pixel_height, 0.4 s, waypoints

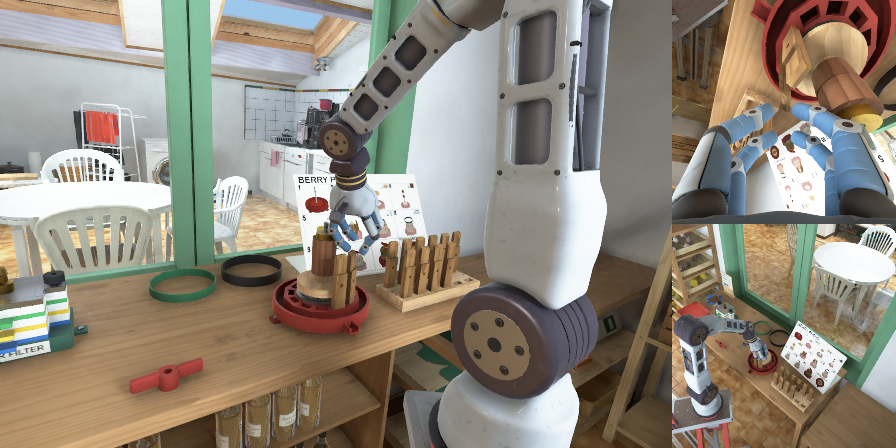R 65 261 779, 18 91 37, -91 1 41, 19, tips 19 -18 146, 18 17 146, -18 16 146, -18 -16 146. Camera 437, 2 28 96, 100 -7 0

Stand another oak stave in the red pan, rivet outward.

R393230193501523500499t500501500i500501500m500501501r500500500
